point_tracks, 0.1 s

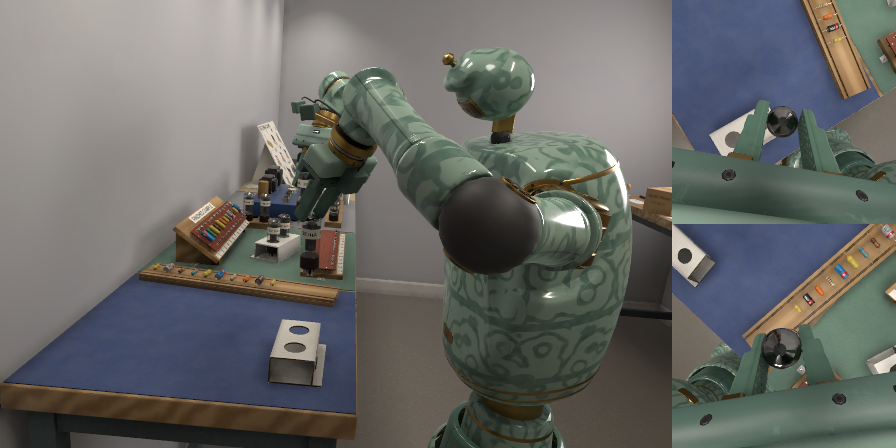R -65 -85 1082, -35 93 -13, -79 -22 58, 29. L -38 -20 826, -44 70 56, 69 -13 71, 30. Base. Camera 421, 8 -97 -24
0: (324.2, 130.1, 1.098)
1: (312.9, 184.3, 1.068)
2: (295.0, 180.2, 1.097)
10: (345.3, 151.4, 0.760)
11: (321.9, 208.4, 0.844)
12: (299.3, 211.9, 0.809)
base: (0.000, 0.000, 0.000)

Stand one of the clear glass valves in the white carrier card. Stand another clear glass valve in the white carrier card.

0: (324.1, 130.1, 1.099)
1: (311.7, 184.0, 1.071)
2: (296.0, 180.5, 1.096)
10: (345.1, 151.2, 0.761)
11: (320.5, 208.4, 0.843)
12: (300.7, 211.5, 0.812)
base: (-0.006, 0.037, 0.022)
